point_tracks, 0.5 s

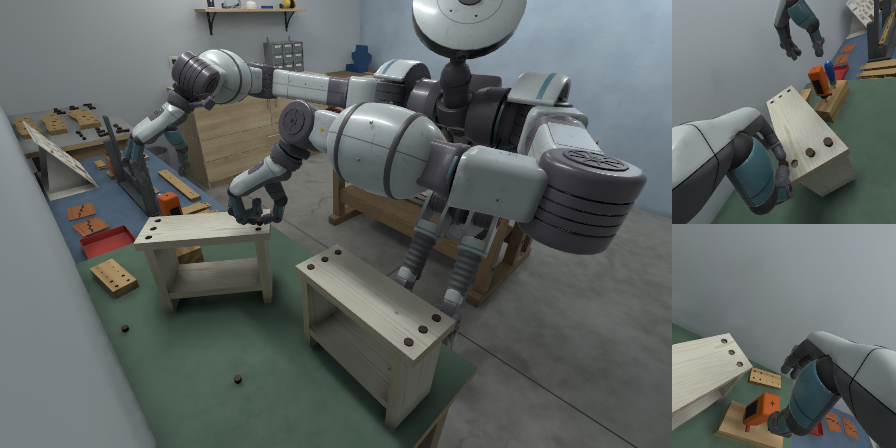R -436 -129 867, -9 83 55, -84 24 -49, 70, tips 21 13 153, 30 103 155, 6 103 155. L -173 2 769, -1 85 53, 99 -7 12, 2, tips 24 -40 133, 27 -71 136, 9 -55 81. Base. Camera 646, 0 -85 -53
0: (152.1, 124.8, 0.801)
1: (180.6, 169.1, 0.889)
2: (141.9, 174.9, 0.845)
3: (0.021, 0.013, 0.153)
4: (0.030, 0.103, 0.155)
5: (0.006, 0.103, 0.155)
10: (250.9, 174.5, 0.705)
11: (262.7, 223.7, 0.770)
12: (252.6, 224.4, 0.768)
13: (0.024, -0.040, 0.133)
14: (0.027, -0.071, 0.136)
15: (0.009, -0.055, 0.081)
base: (0.000, 0.000, 0.000)

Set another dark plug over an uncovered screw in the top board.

0: (152.1, 124.8, 0.802)
1: (180.6, 169.1, 0.890)
2: (141.9, 174.9, 0.845)
10: (249.9, 179.1, 0.722)
11: (261.1, 226.9, 0.787)
12: (252.1, 227.5, 0.785)
13: (0.024, -0.044, 0.132)
14: (0.028, -0.068, 0.134)
